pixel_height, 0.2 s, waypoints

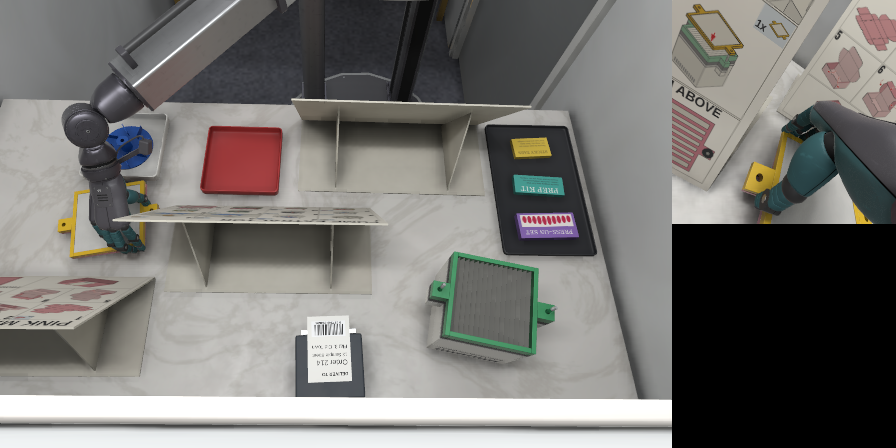R -377 863 364, 13 99 3, -1 4 -100, 84, tips 15 -5 123, 22 92 122, 4 95 123, -12 98 120, -28 89 104. Base. Camera 902, 2 92 40, 100 -3 0

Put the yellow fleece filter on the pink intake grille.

R141226035500500500486t504566484i499463498m500478498r500489502l500500500 B500500500
